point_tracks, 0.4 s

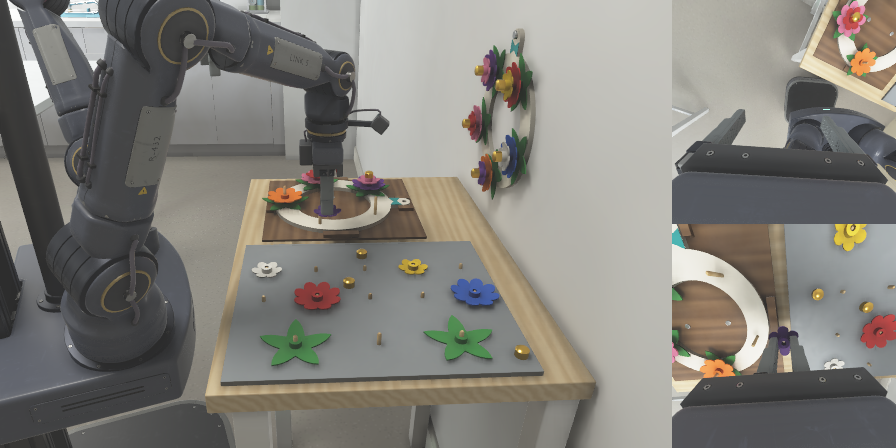R -16 -34 913, -1 89 46, 6 46 -89, 17. L -265 -335 1107, -1 89 46, 37 44 -82, 110. Base. Camera 473, 1 -89 -47
0: (325.7, 136.5, 0.858)
1: (325.3, 198.7, 0.930)
2: (326.2, 207.8, 0.897)
10: (202.9, 1.6, 1.052)
11: (214.3, 69.5, 1.054)
12: (203.8, 57.8, 1.161)
base: (0.000, 0.000, 0.000)

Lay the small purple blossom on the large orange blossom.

0: (298.1, 119.7, 0.929)
1: (299.5, 178.8, 1.000)
2: (299.5, 186.3, 0.969)
10: (203.0, 1.7, 1.052)
11: (214.3, 69.5, 1.054)
12: (203.8, 57.9, 1.161)
